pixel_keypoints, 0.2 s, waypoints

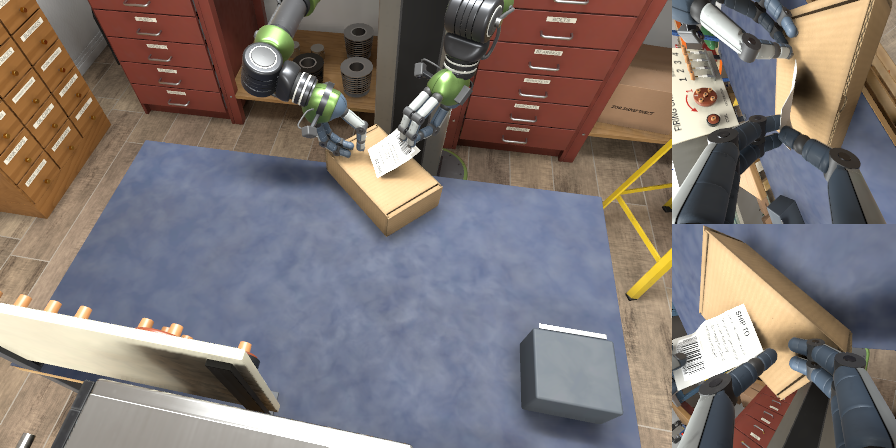R 34 -161 928, 52 59 62, -81 11 58, 12, tips 0 -16 145, 12 13 145, -12 13 146. L 145 -163 860, -56 78 29, 59 13 80, 0, tips 0 3 140, 12 -7 144, -12 -8 144. Base. Camera 764, -4 -56 -83

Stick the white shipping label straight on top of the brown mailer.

R486325511524387508508392512t500500500i500502501m500504502 L613295503t500485492i500516492m500517492 B500500500
